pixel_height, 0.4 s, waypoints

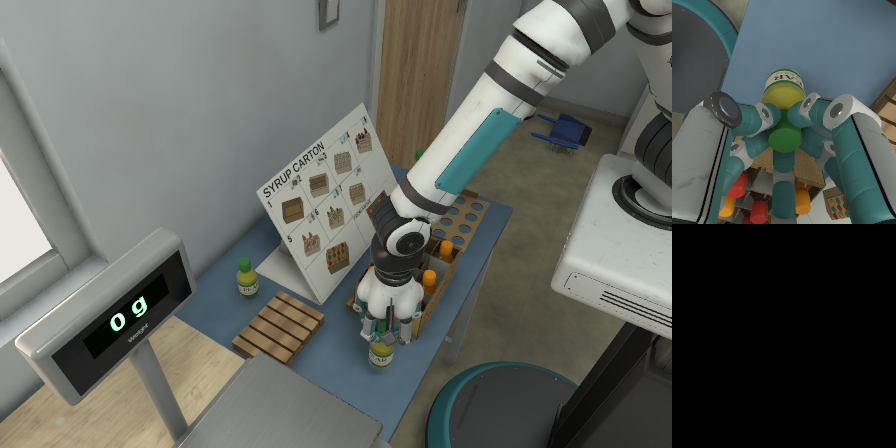R 94 712 485, -1 100 0, -48 0 88, 20, tips 0 -18 146, 17 -6 146, 10 15 146, -10 14 146, -17 -5 146. Base. Camera 870, 1 69 73, 100 -1 0

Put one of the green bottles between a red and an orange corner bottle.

R393272203500474499485t500520487i472509479m483477480r519475478l529510478 B500500500
